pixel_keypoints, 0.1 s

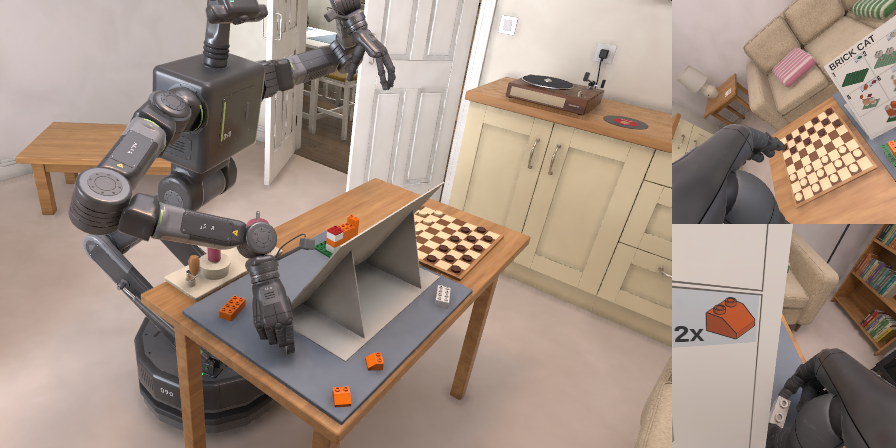R -98 245 1090, 16 84 52, 20 49 -85, 14, tips 15 27 124, 15 68 125, 6 44 72, -10 40 63, -21 39 57. L 90 -403 1469, -8 87 49, -84 -32 43, 96, tips 15 12 123, 21 -106 124, 4 -106 125, -13 -107 122, -28 -104 102. Base. Camera 785, 8 -87 -49

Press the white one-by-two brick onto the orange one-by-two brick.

R441589487453651483454661493t501511497i502488497m500500498r500500498l501501497 L535220500513280500549292500 B500500500
